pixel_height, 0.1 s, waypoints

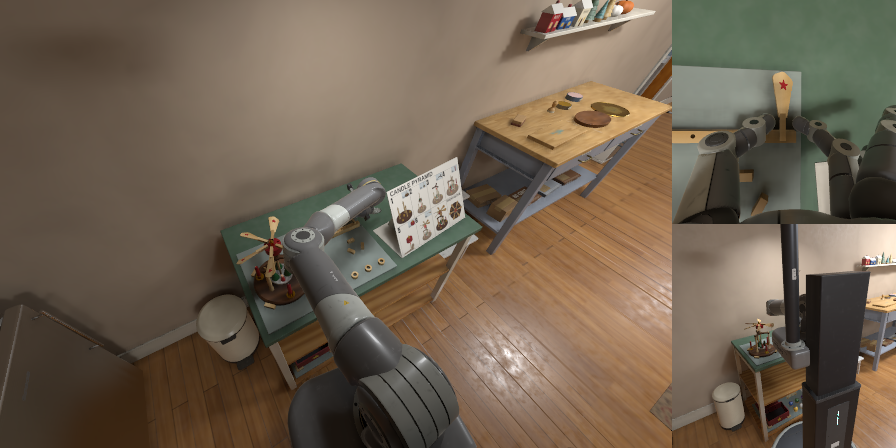R 76 882 870, -18 88 44, 88 -6 47, 23, tips 0 -24 176, 30 125 157, 0 22 178, -30 122 159. Base. Camera 953, 0 73 68, 100 0 0

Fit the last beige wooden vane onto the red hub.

R352216059500502499491t500504500i500500500m500495500r500503497 B501500500
